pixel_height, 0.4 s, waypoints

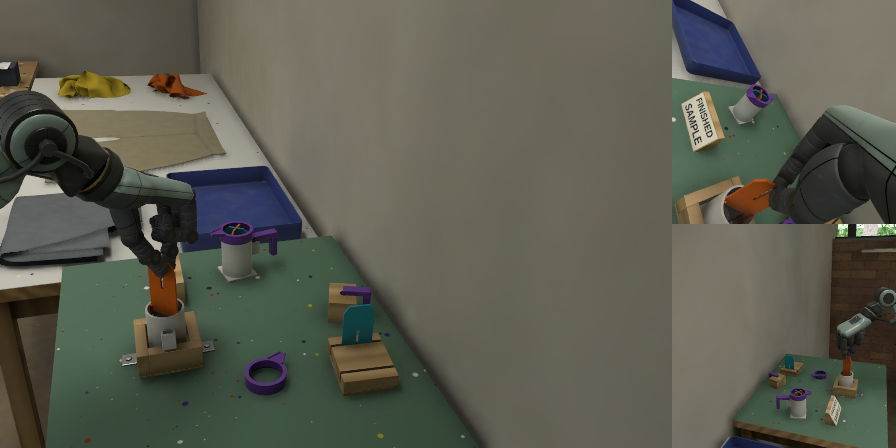R -211 435 716, 16 99 0, 57 -9 82, 0, tips 20 47 148, 22 63 150, 8 54 76, -14 51 67. Base. Camera 597, 2 45 89, 100 -5 0

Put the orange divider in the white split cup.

R166285122499501500501t503523491i505477490m500500500r500500500 B500500500
